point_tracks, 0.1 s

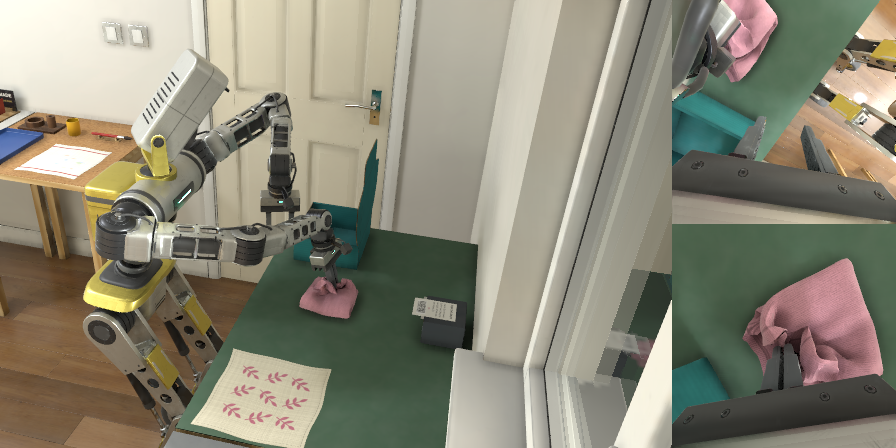R -7 171 1852, 20 87 45, -45 49 -75, 3. L -163 18 1841, -5 86 51, -99 2 -12, 50. Base. Camera 1124, 5 -86 -51
0: (324.0, 246.3, 1.799)
1: (334.4, 279.1, 1.861)
2: (330.9, 283.5, 1.844)
10: (279.0, 192.6, 1.780)
11: (267.0, 229.3, 1.837)
12: (290.9, 228.8, 1.845)
base: (0.000, 0.000, 0.000)

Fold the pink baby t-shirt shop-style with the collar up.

0: (322.9, 246.3, 1.799)
1: (333.1, 279.4, 1.860)
2: (330.2, 283.2, 1.845)
10: (279.0, 192.5, 1.780)
11: (267.0, 229.3, 1.837)
12: (290.9, 228.7, 1.845)
